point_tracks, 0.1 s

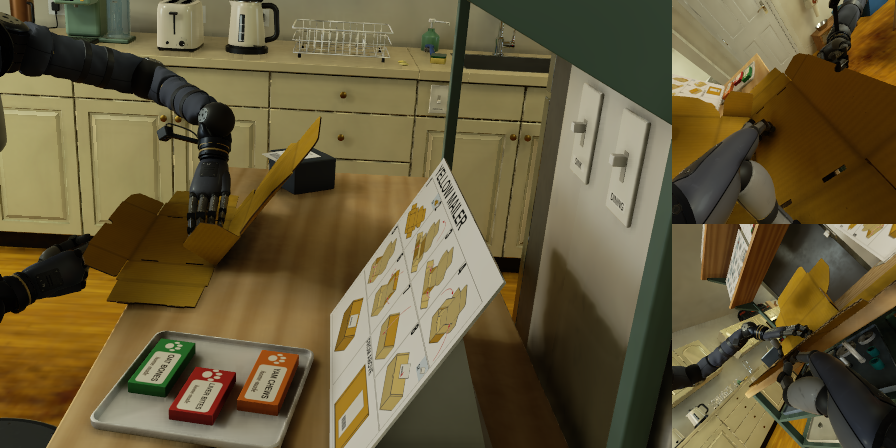R -477 37 1436, 0 -38 93, 99 -16 -7, 0, tips 33 78 94, 25 108 122, 6 40 64, -10 38 59, -22 37 54. L -262 10 1534, -3 94 35, 1 -35 94, 96, tips 15 37 106, 21 -129 107, 4 -132 107, -13 -131 104, -31 -124 85. Base. Camera 1425, 5 -93 -35
0: (53.8, 271.6, 1.325)
1: (70.6, 244.2, 1.436)
2: (81.1, 242.5, 1.435)
3: (0.033, 0.078, 0.094)
4: (0.025, 0.108, 0.122)
5: (0.006, 0.040, 0.064)
6: (-0.010, 0.038, 0.059)
7: (-0.022, 0.037, 0.054)
10: (200.3, 169.6, 1.492)
11: (206.6, 218.2, 1.588)
12: (196.7, 238.9, 1.479)
13: (0.015, 0.037, 0.106)
14: (0.021, -0.129, 0.107)
15: (0.004, -0.132, 0.107)
16: (-0.013, -0.131, 0.104)
17: (-0.031, -0.124, 0.085)
base: (0.000, 0.000, 0.000)

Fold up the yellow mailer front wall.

0: (72.6, 249.6, 1.328)
1: (86.6, 236.8, 1.446)
2: (96.3, 232.4, 1.445)
3: (0.033, 0.078, 0.095)
4: (0.029, 0.110, 0.121)
10: (200.3, 177.8, 1.492)
11: (206.2, 222.8, 1.594)
12: (196.2, 247.4, 1.488)
13: (0.015, 0.036, 0.107)
14: (0.021, -0.129, 0.108)
15: (0.002, -0.121, 0.115)
16: (-0.012, -0.130, 0.105)
17: (-0.031, -0.125, 0.083)
